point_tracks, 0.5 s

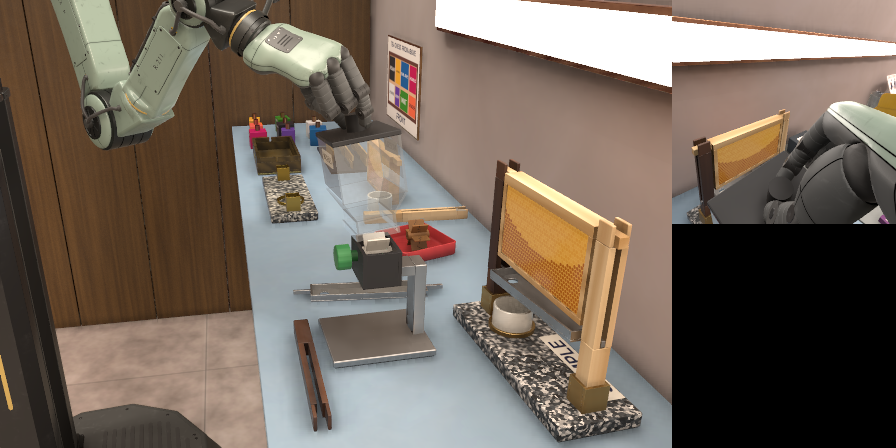R 22 -150 896, 50 70 51, 64 10 -76, 9, tips 19 37 148, 21 77 150, 8 53 76, -14 51 67. Camera 1348, -1 -93 -37
0: (305.8, 43.9, 0.835)
1: (343.9, 116.4, 0.907)
2: (357.4, 115.7, 0.885)
3: (0.019, 0.037, 0.148)
4: (0.021, 0.077, 0.150)
5: (0.008, 0.053, 0.076)
6: (-0.014, 0.051, 0.067)

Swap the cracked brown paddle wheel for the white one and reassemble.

0: (305.4, 49.3, 0.838)
1: (345.3, 121.0, 0.907)
2: (354.6, 120.6, 0.891)
3: (0.020, 0.051, 0.145)
4: (0.023, 0.064, 0.146)
5: (0.008, 0.053, 0.077)
